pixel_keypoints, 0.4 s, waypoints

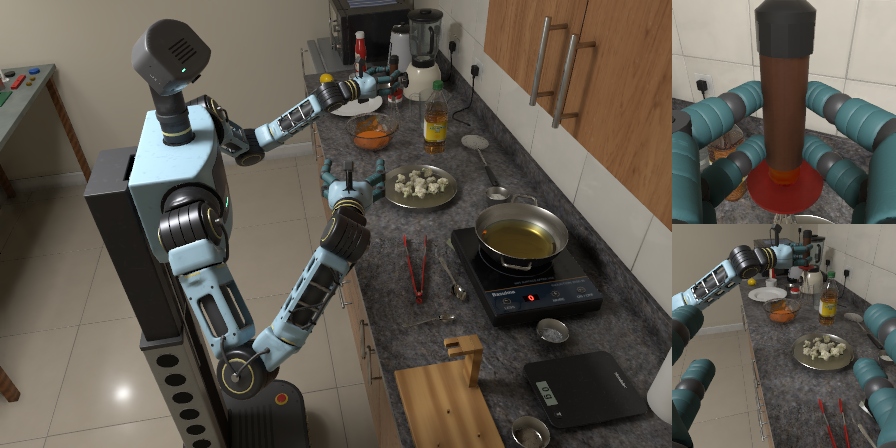R 38 -106 1083, 10 -59 80, 99 1 -11, 90, tips 19 -53 131, 19 53 131, -19 53 131, -19 -53 131. L 171 -442 1597, 86 -36 37, 51 51 -69, 16, tips 19 16 130, 19 -16 130, -19 -16 130, -19 17 130. Base. Camera 1082, -6 -78 -62

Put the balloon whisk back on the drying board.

R513470500492421501542422501t500501500i500500500m500500500r500500500 L522296501557282503553278497t500478490i500535478m501536477r499463476 B500491500
